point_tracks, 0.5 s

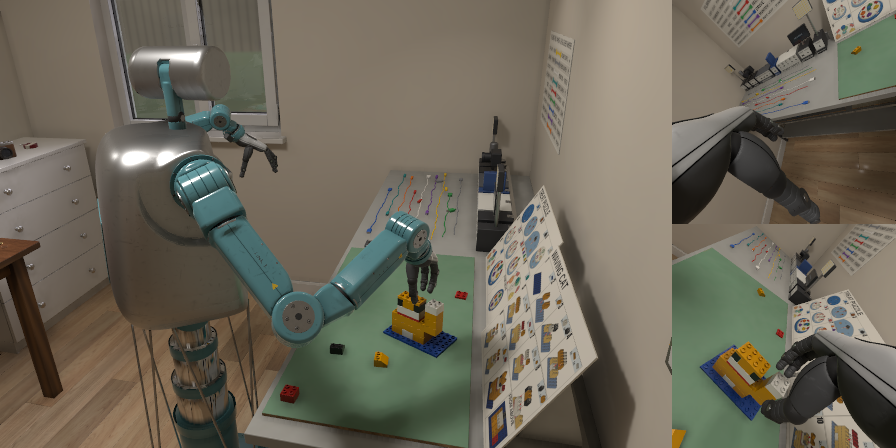R 196 158 1183, 4 92 38, 57 -33 75, 45, tips 15 17 124, 24 77 125, 6 77 125. L -265 -180 1758, 3 92 38, -90 19 -38, 96, tips 15 12 123, 21 -106 124, 4 -106 125. Base. Camera 781, -3 -92 -39
0: (421.5, 244.1, 1.137)
1: (413.5, 297.6, 1.159)
2: (426.3, 285.3, 1.207)
3: (0.015, 0.017, 0.124)
4: (0.024, 0.077, 0.125)
5: (0.006, 0.077, 0.125)
10: (254.4, 136.0, 1.712)
11: (241.2, 173.2, 1.736)
12: (273.7, 167.9, 1.780)
13: (0.015, 0.012, 0.123)
14: (0.021, -0.106, 0.124)
15: (0.004, -0.106, 0.125)
base: (0.000, 0.000, 0.000)

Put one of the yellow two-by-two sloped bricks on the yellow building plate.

0: (383.8, 283.0, 1.133)
1: (381.4, 337.1, 1.150)
2: (386.1, 321.0, 1.209)
3: (0.016, 0.016, 0.124)
10: (254.3, 136.0, 1.712)
11: (241.2, 173.2, 1.736)
12: (273.7, 168.0, 1.780)
